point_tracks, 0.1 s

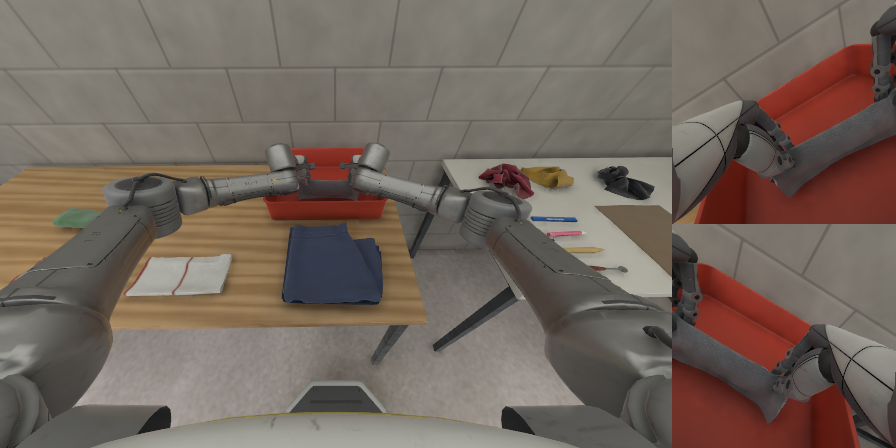R 65 -172 883, -14 55 83, -2 -84 55, 3, tips 16 38 135, 27 56 136, 5 58 136, -11 49 130. L -117 -170 883, 14 54 83, -1 84 -55, 5, tips 17 -39 135, 25 -60 136, 6 -60 135, -11 -55 130. Base. Head 0 49. Camera 644, 0 -66 -75
0: (358.3, 155.2, 0.784)
1: (351.6, 181.6, 0.876)
2: (351.2, 177.4, 0.889)
3: (0.016, 0.038, 0.135)
4: (0.027, 0.056, 0.136)
5: (0.005, 0.058, 0.136)
6: (-0.011, 0.049, 0.130)
10: (296.8, 155.7, 0.784)
11: (305.0, 182.2, 0.877)
12: (305.5, 177.5, 0.890)
13: (0.017, -0.039, 0.135)
14: (0.025, -0.060, 0.136)
15: (0.006, -0.060, 0.135)
16: (-0.011, -0.055, 0.130)
base: (0.000, 0.000, 0.000)
head: (0.001, 0.848)

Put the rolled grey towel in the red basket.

0: (358.5, 156.6, 0.782)
1: (351.7, 183.0, 0.874)
2: (351.4, 179.3, 0.886)
3: (0.021, 0.078, 0.116)
4: (0.019, 0.033, 0.126)
5: (0.005, 0.046, 0.130)
10: (296.4, 157.3, 0.782)
11: (304.8, 183.6, 0.875)
12: (305.2, 179.9, 0.886)
13: (0.022, -0.077, 0.117)
14: (0.021, -0.036, 0.126)
15: (0.006, -0.050, 0.130)
16: (-0.011, -0.052, 0.129)
